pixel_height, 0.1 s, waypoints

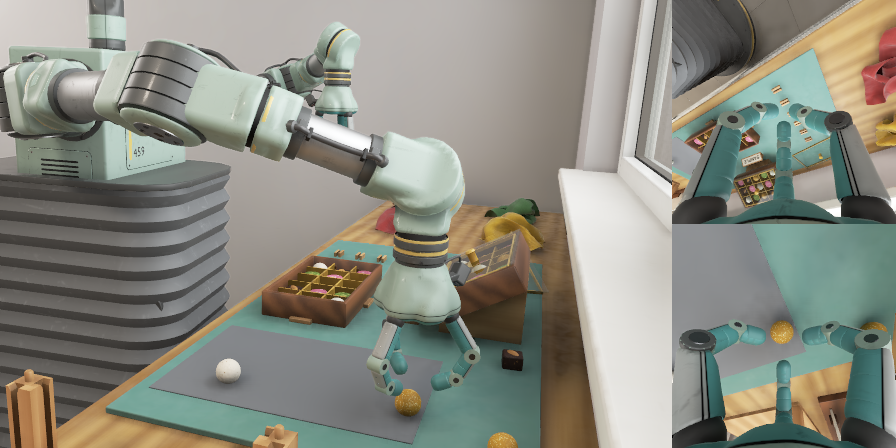R 99 337 652, 0 100 0, 31 0 -95, 44, tips 0 -30 133, 26 15 133, -26 15 133. L 4 154 1382, 1 100 0, 31 0 95, 15, tips 0 15 147, 14 -8 147, -13 -8 147. Base. Camera 384, 1 22 97, 100 -4 0

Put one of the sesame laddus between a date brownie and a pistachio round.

R409395034500500500499t500501500i500500500m500500500 L334153230500500500501t500501500i499501500m501501500 B500501500
